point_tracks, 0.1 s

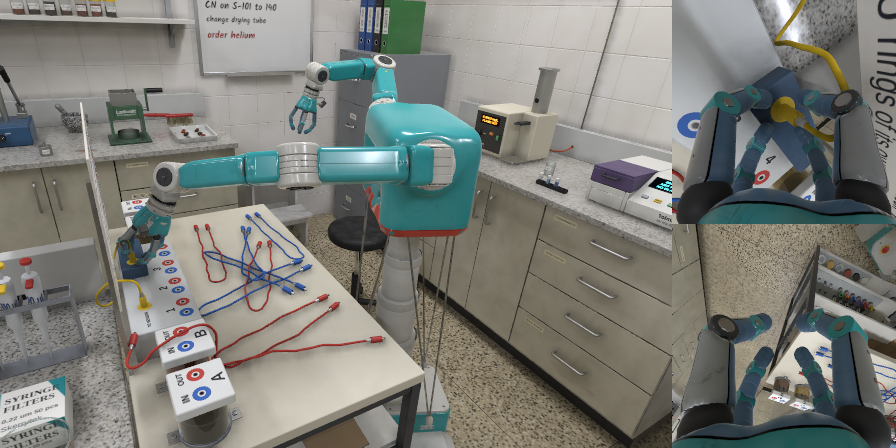R -138 -364 1649, -33 86 39, 9 44 -89, 34, tips 0 -24 124, 24 0 123, 0 24 123, -24 0 123. L -469 72 1011, -52 82 24, -53 -9 -85, 34, tips 0 25 123, 23 0 123, 0 -23 123, -24 0 123. Base. Camera 649, 4 -90 -44
0: (308.4, 97.4, 1.602)
1: (298.8, 126.3, 1.673)
2: (299.0, 129.7, 1.625)
3: (0.000, -0.024, 0.124)
4: (0.024, 0.000, 0.123)
5: (0.000, 0.024, 0.123)
6: (-0.024, 0.000, 0.123)
10: (156.6, 211.2, 0.983)
11: (124.2, 253.2, 0.988)
12: (145.4, 253.8, 1.034)
13: (0.000, 0.025, 0.123)
14: (0.023, 0.000, 0.123)
15: (0.000, -0.023, 0.123)
16: (-0.024, 0.000, 0.123)
base: (0.000, 0.000, 0.000)

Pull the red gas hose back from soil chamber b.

4: (0.024, 0.000, 0.124)
6: (-0.024, 0.000, 0.124)
10: (158.8, 207.5, 0.981)
11: (126.2, 249.6, 0.986)
12: (147.7, 250.4, 1.033)
13: (0.000, 0.024, 0.123)
15: (0.000, -0.025, 0.124)
